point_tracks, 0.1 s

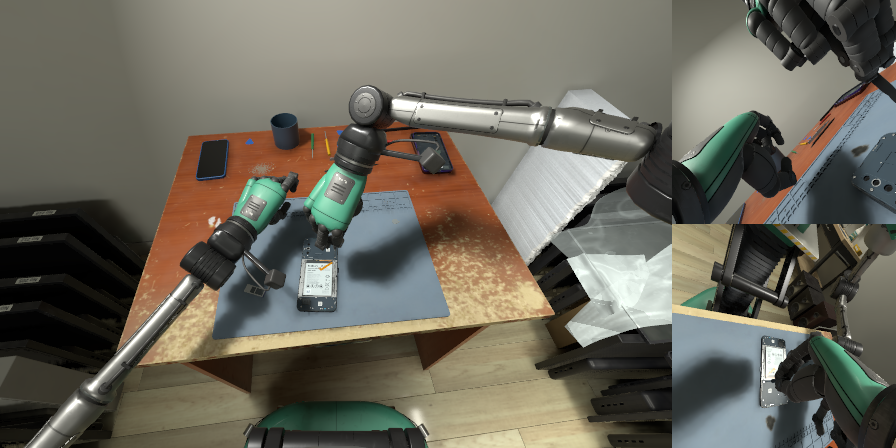R 4 25 498, -4 51 86, -51 73 -46, 0, tips 13 38 124, 21 48 122, 4 54 123, -9 33 67, -19 34 62. L -94 -58 587, 26 -20 94, -38 88 29, 10, tips 17 -29 107, 18 -65 108, 6 -43 74, -10 -40 66, -21 -40 60. Base. Head 0 44. Camera 1258, 0 -60 -80
0: (341.5, 197.2, 0.395)
1: (340.1, 232.8, 0.503)
2: (334.4, 241.2, 0.494)
3: (0.013, 0.038, 0.124)
4: (0.021, 0.048, 0.122)
5: (0.004, 0.054, 0.123)
6: (-0.009, 0.033, 0.067)
7: (-0.019, 0.034, 0.062)
10: (261.1, 202.8, 0.474)
11: (287.8, 201.7, 0.592)
12: (292.7, 188.6, 0.583)
13: (0.017, -0.029, 0.107)
14: (0.018, -0.065, 0.108)
15: (0.006, -0.043, 0.074)
16: (-0.010, -0.040, 0.066)
17: (-0.021, -0.040, 0.060)
base: (0.000, 0.000, 0.000)
head: (0.003, 0.766)

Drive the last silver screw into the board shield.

0: (341.3, 197.3, 0.396)
1: (340.2, 232.8, 0.503)
2: (334.3, 241.3, 0.494)
3: (0.011, 0.046, 0.122)
4: (0.020, 0.047, 0.122)
5: (0.005, 0.049, 0.120)
7: (-0.018, 0.034, 0.063)
10: (261.1, 202.8, 0.474)
11: (287.9, 201.7, 0.592)
12: (292.7, 188.7, 0.583)
13: (0.017, -0.028, 0.107)
16: (-0.010, -0.040, 0.065)
head: (0.004, 0.766)
